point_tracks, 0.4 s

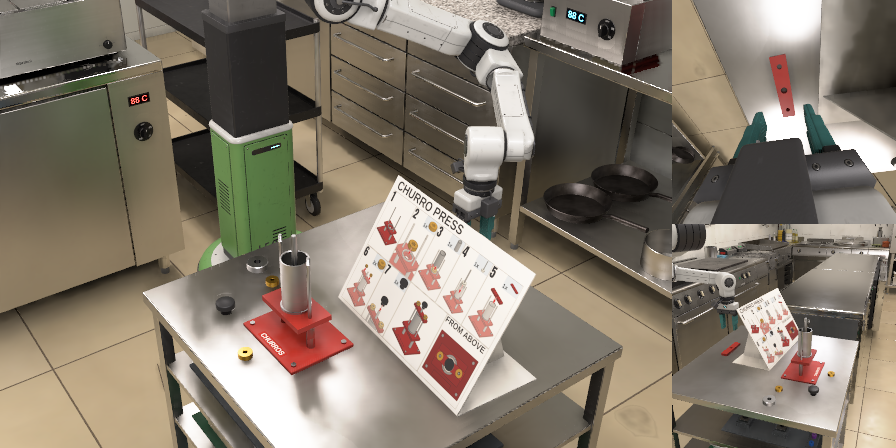R 296 32 1829, 0 85 53, -83 30 -47, 54. Base. Camera 1949, -1 -85 -53
0: (477.7, 189.3, 1.765)
1: (485.8, 232.4, 1.847)
2: (459.9, 243.1, 1.812)
base: (0.000, 0.000, 0.000)

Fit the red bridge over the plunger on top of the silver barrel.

0: (474.6, 222.2, 1.808)
1: (482.8, 263.0, 1.889)
2: (457.4, 274.1, 1.854)
